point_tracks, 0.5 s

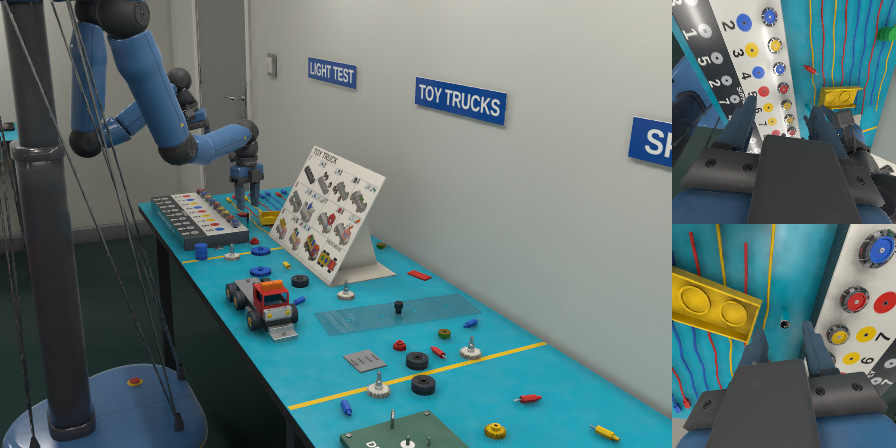R -271 -62 2099, -1 95 31, -70 21 -68, 44. L -422 -229 2123, 21 89 40, 97 -23 1, 65. Base. Camera 668, 1 -95 -31
0: (245.7, 164.8, 2.062)
1: (254.9, 200.9, 2.121)
2: (238.5, 205.0, 2.077)
10: (188.0, 112.4, 2.075)
11: (212.6, 146.2, 2.123)
12: (185.9, 152.4, 2.123)
base: (0.000, 0.000, 0.000)

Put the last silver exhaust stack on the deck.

0: (245.4, 175.1, 2.071)
1: (252.4, 211.3, 2.124)
2: (240.5, 214.4, 2.092)
